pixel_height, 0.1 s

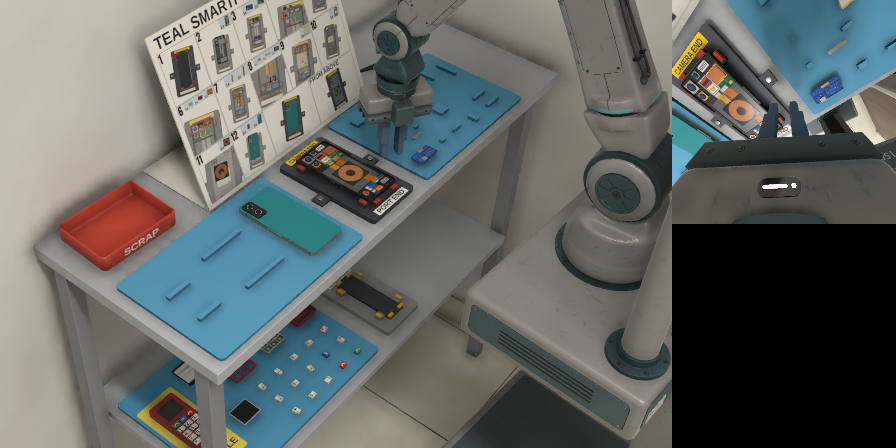R 132 1080 1328, 0 100 -1, 95 0 31, 16. Base. Camera 1134, 3 69 72, 100 -4 0

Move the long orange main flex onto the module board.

R381159049499461500503 B500500500
